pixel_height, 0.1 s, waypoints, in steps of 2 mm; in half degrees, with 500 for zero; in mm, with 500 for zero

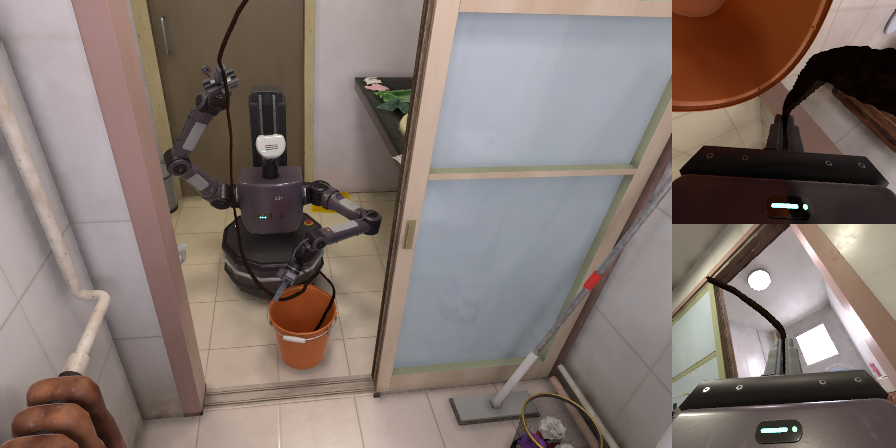R -340 371 1370, 24 -68 -70, -81 26 -53, 4. L -186 1209 1240, -47 64 -60, 17 -60 -78, 4. Camera 1556, 2 56 83, 100 -4 0

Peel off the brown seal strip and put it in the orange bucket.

R226069593499503503497 L276299173498482493497
